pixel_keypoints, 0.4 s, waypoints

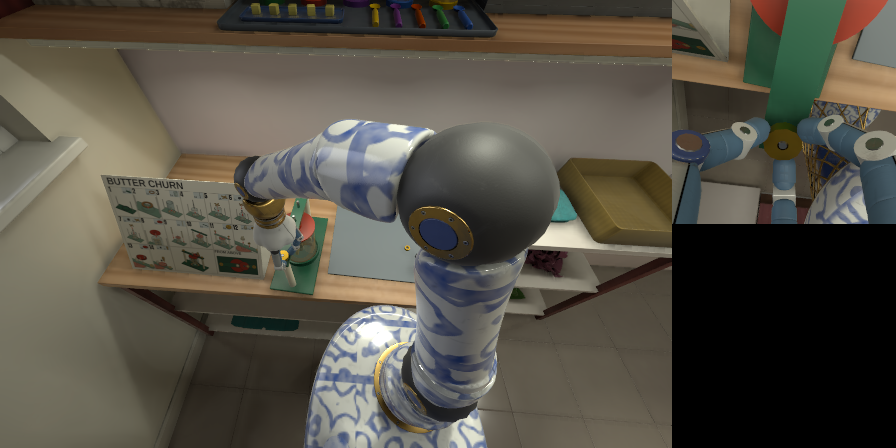R -129 75 615, -1 59 81, 90 35 -25, 24, tips 0 -20 147, 17 10 146, -17 10 146. Base. Camera 738, 0 -58 -81

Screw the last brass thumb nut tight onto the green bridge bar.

R436503500436545489457544511t500496499i503502499m496503500 B500500500
